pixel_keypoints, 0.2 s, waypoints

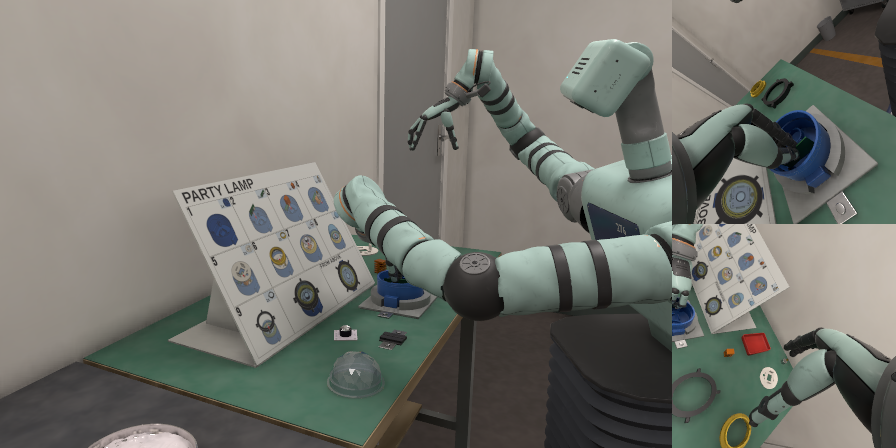R 230 -183 1230, 1 97 23, -100 0 5, 81, tips 13 -10 103, 18 89 104, 3 90 105. L 118 104 1036, 12 96 25, -45 27 -85, 0, tips 14 -33 105, 18 -43 106, 4 -43 106. Camera 401, -1 -97 -23

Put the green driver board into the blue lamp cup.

R598304500618382500575383500 L553492501556582501560576501t499491497i499505498m500503499
